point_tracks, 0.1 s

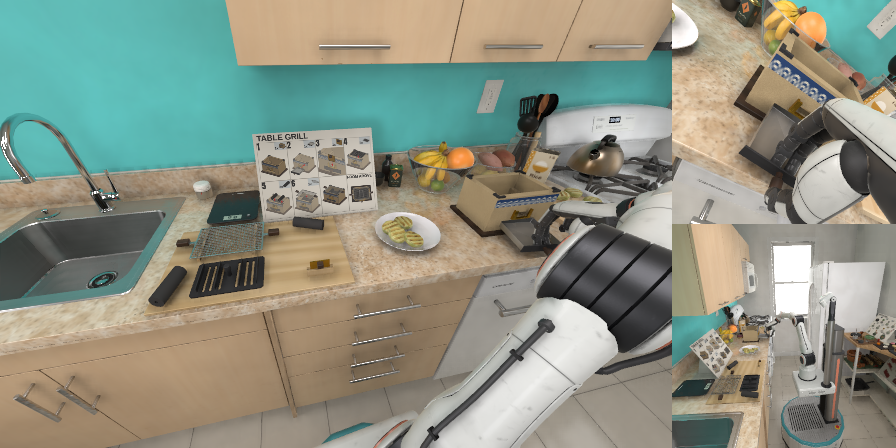R 602 66 703, 0 75 66, -7 -66 75, 26, tips 22 42 176, 34 88 178, 8 89 178, -15 61 79, -31 60 72. Base. Camera 506, 0 -81 -58
0: (574.4, 213.4, 0.624)
1: (553.6, 252.4, 0.686)
2: (542.1, 240.7, 0.720)
3: (0.022, 0.042, 0.176)
4: (0.034, 0.088, 0.178)
5: (0.008, 0.089, 0.178)
6: (-0.015, 0.061, 0.079)
7: (-0.031, 0.060, 0.072)
base: (0.000, 0.000, 0.000)

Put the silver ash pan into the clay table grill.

0: (574.1, 211.4, 0.627)
1: (552.2, 248.8, 0.693)
2: (544.1, 241.0, 0.716)
3: (0.026, 0.076, 0.164)
4: (0.031, 0.068, 0.171)
5: (0.008, 0.073, 0.171)
7: (-0.030, 0.059, 0.073)
